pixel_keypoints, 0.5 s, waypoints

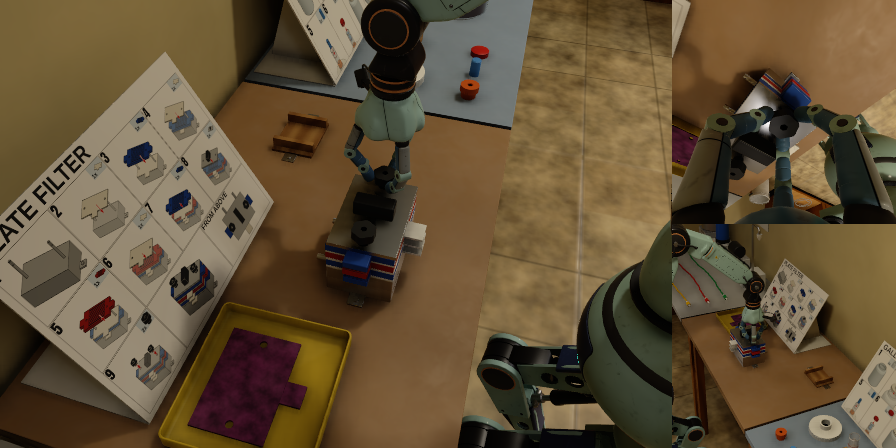R 73 -75 879, 0 69 72, 99 8 -7, 29, tips 0 -22 146, 18 11 146, -21 10 147. Camera 707, 0 -69 -72

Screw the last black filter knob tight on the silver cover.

R554325500530427496567422505t500494500i505503500m495503500
